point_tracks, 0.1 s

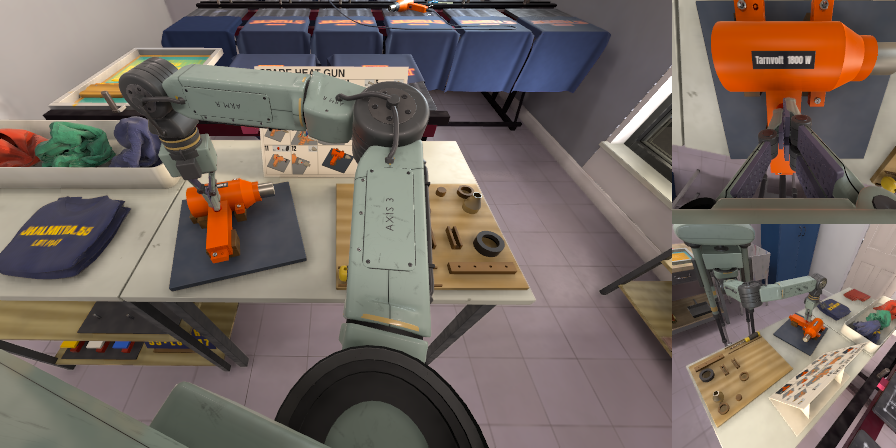R -280 -55 598, 0 63 78, 97 -20 16, 0. Base. Head 20 50. Camera 537, 0 -64 -76
0: (189.3, 154.7, 0.505)
1: (207.4, 199.4, 0.597)
2: (216.5, 197.8, 0.600)
base: (0.000, 0.000, 0.000)
head: (0.348, 0.873)

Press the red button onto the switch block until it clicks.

0: (191.0, 157.3, 0.511)
1: (208.5, 201.6, 0.602)
2: (217.6, 200.0, 0.605)
